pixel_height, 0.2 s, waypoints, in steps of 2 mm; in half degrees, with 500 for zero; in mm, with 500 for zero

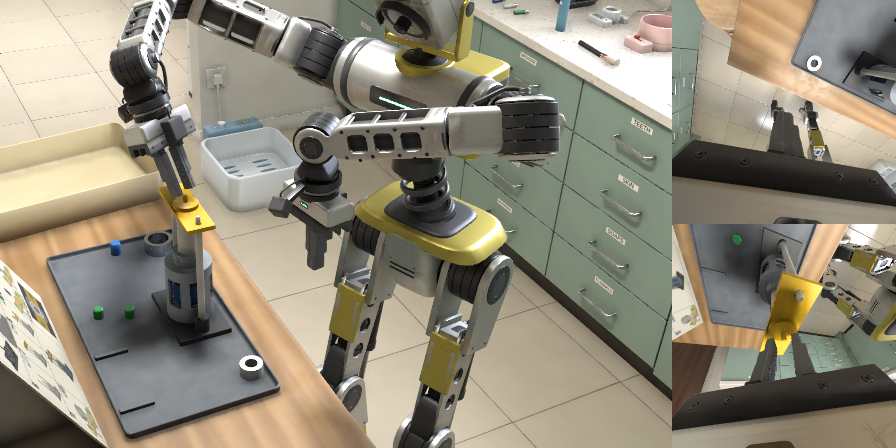R -221 797 1351, 35 91 -23, 54 0 84, 22. L 4 829 1194, 1 100 -1, -62 1 78, 0. Camera 1909, 2 54 84, 100 -4 0

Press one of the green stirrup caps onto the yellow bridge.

R172177563501494503500 L315259540
